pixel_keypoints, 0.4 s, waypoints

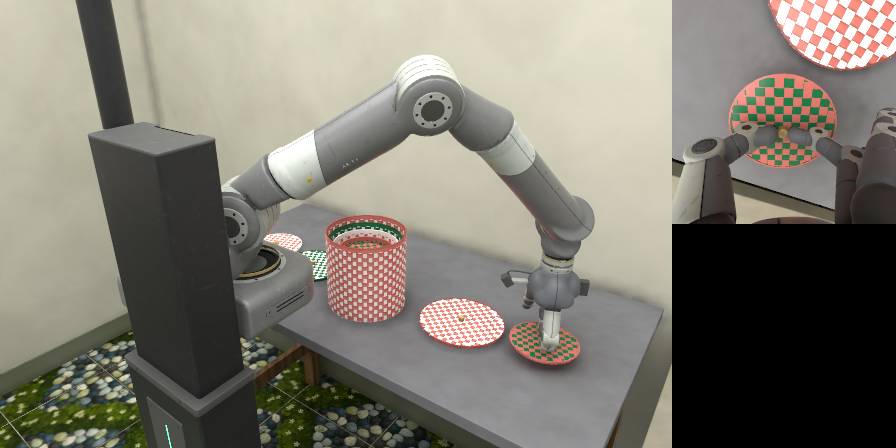R 445 246 1094, 3 91 41, 28 -40 87, 11, tips 0 -19 157, 30 120 161, 0 15 160, -30 117 163. Base. Camera 718, -3 -91 -41

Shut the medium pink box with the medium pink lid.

R665513506660591512658582507t500501500i500500500m500498499 B500500500
